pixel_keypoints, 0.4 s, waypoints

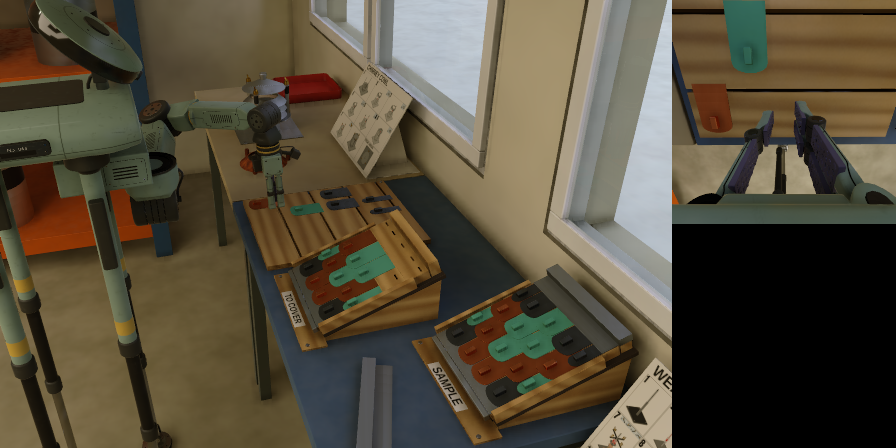R -172 -71 1832, 7 86 51, 28 48 -83, 26. Base. Camera 942, 0 -86 -50

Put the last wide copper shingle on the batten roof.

R418394557420444554423454555
